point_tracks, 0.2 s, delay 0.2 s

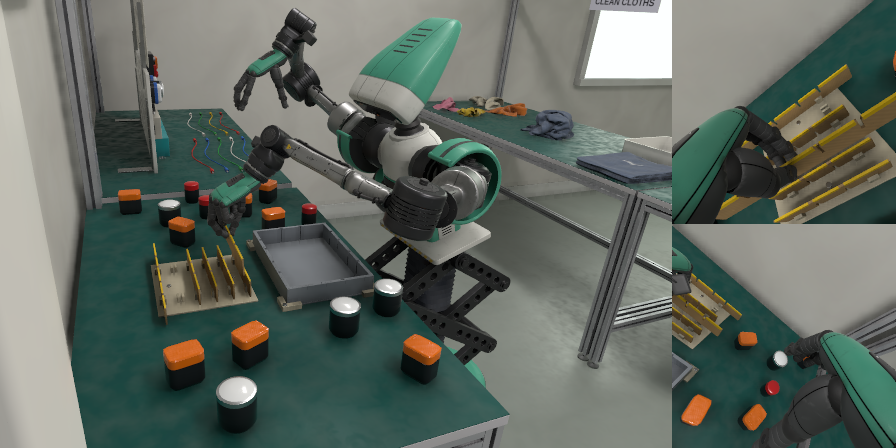R -185 -304 1298, -5 91 40, -89 14 -43, 96, tips 15 -12 123, 21 106 124, 4 106 125, -13 107 122, -28 104 102. L -233 14 1103, -6 92 39, 93 -9 37, 0, tips 15 -41 124, 23 -55 126, 7 -55 125, -10 -42 56, -22 -41 51. Camera 590, 5 -91 -40
0: (262.1, 54.6, 1.250)
1: (283.6, 103.0, 1.323)
2: (240.3, 104.7, 1.273)
3: (0.015, -0.012, 0.123)
4: (0.021, 0.106, 0.124)
5: (0.004, 0.106, 0.125)
6: (-0.013, 0.107, 0.122)
7: (-0.028, 0.104, 0.102)
10: (226.3, 176.4, 1.056)
11: (232.1, 228.9, 1.107)
12: (222.8, 229.8, 1.099)
13: (0.015, -0.041, 0.124)
14: (0.023, -0.055, 0.126)
15: (0.007, -0.055, 0.125)
16: (-0.010, -0.042, 0.056)
17: (-0.022, -0.041, 0.051)

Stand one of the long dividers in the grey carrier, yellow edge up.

0: (261.9, 54.7, 1.250)
1: (283.4, 103.1, 1.323)
2: (240.1, 104.9, 1.273)
10: (279.5, 173.2, 1.099)
11: (283.4, 223.8, 1.149)
12: (274.8, 224.7, 1.142)
13: (0.016, -0.052, 0.120)
14: (0.022, -0.049, 0.124)
15: (0.006, -0.049, 0.122)
